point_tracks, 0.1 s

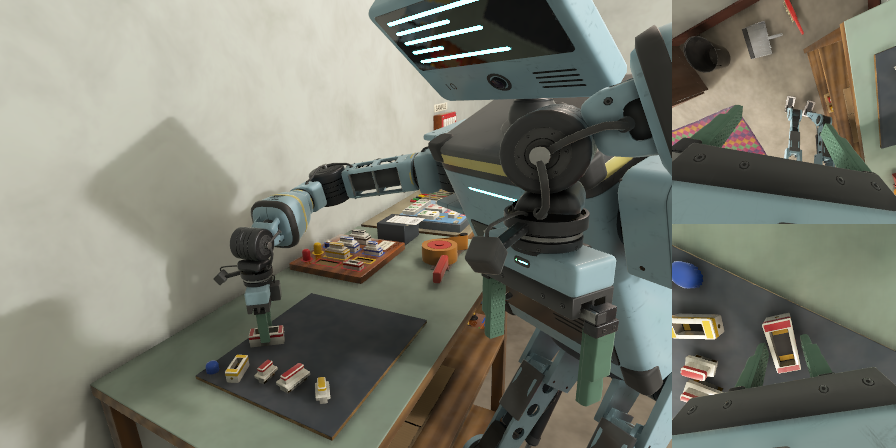R -158 240 958, 9 95 30, -7 -29 95, 46. L 202 131 430, 8 95 30, -36 -25 90, 110. Base. Camera 539, -9 -95 -30
0: (257.4, 280.8, 0.922)
1: (263.8, 337.1, 0.926)
2: (266.5, 321.7, 0.989)
10: (542.2, 241.7, 0.394)
11: (490.7, 323.0, 0.488)
12: (593.0, 391.9, 0.371)
base: (0.000, 0.000, 0.000)

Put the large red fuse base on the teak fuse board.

0: (257.8, 283.2, 0.924)
1: (264.2, 339.5, 0.928)
2: (266.8, 324.0, 0.991)
